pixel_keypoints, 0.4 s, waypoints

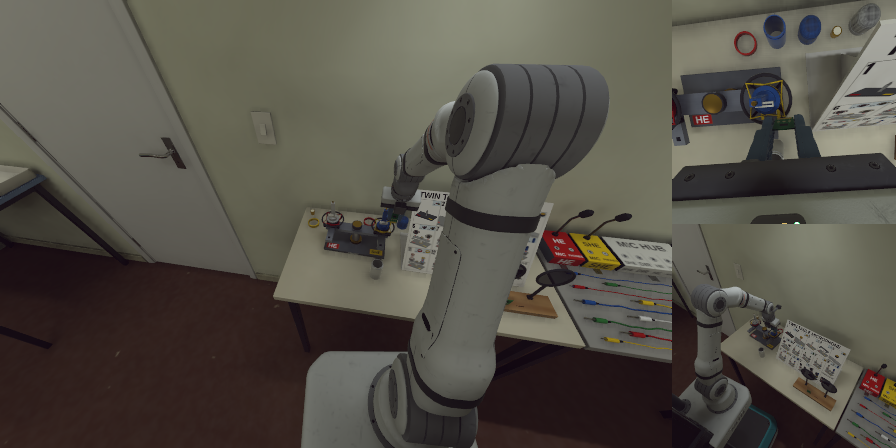R 198 -26 774, 4 52 85, 98 14 -13, 23. Base. Camera 739, 0 -69 -72

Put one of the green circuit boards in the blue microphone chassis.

R554446521544479518554480519 B500500500
